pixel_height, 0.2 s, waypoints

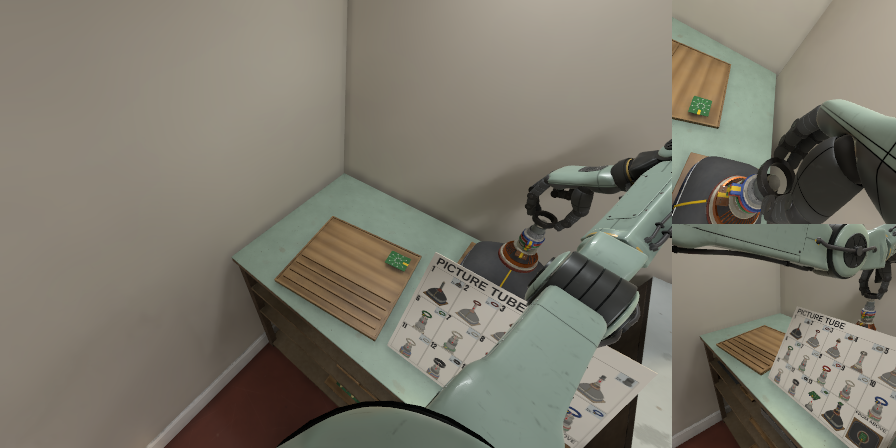R 512 511 516, 0 100 0, -50 0 86, 45, tips 20 22 148, 31 86 150, 8 86 149, -13 52 67. Base. Camera 819, 0 72 69, 100 0 0

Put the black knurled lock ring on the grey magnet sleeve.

R542220288500500500485t501517497i499491498m500494499r500500500 B500500500
